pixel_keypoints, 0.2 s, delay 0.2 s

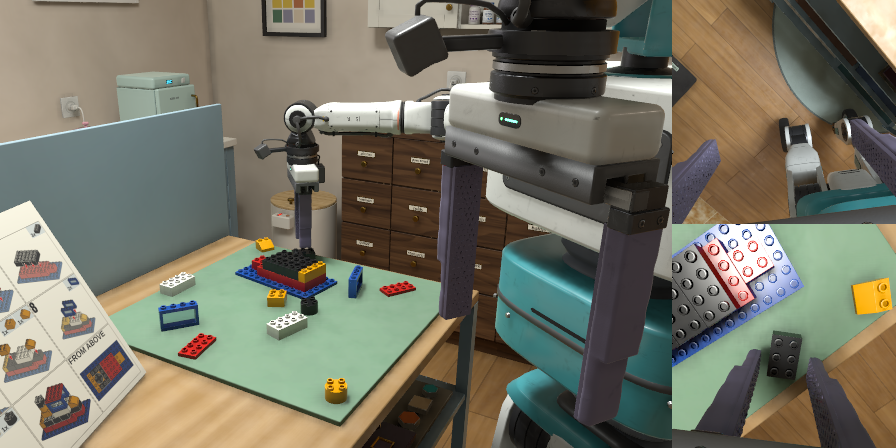R -70 29 1300, 0 95 33, -21 -32 92, 45. L 121 80 407, 0 94 33, -42 -30 86, 128. Base. Camera 1354, 0 -94 -33

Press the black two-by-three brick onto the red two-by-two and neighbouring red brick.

R466458508469545508464529507 L698417500 B500500500
